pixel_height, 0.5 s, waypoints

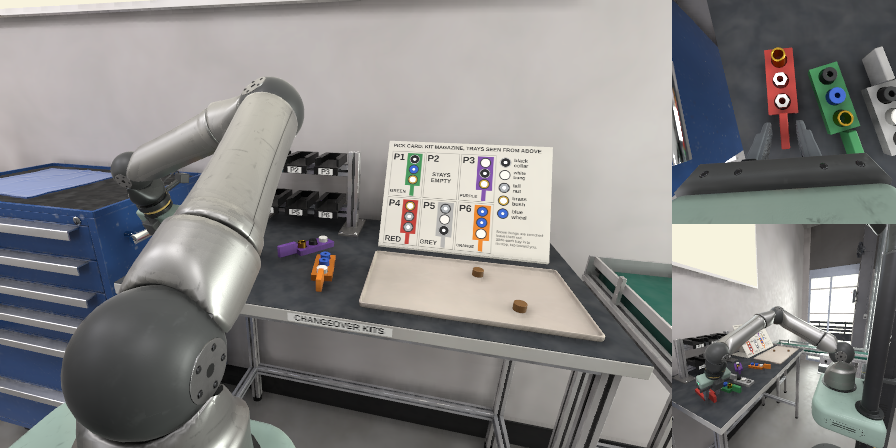R -369 351 789, 18 91 38, 91 0 -42, 34. Base. Camera 385, 0 35 94, 100 -1 0

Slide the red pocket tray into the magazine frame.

R185249023500500500500 B500500500
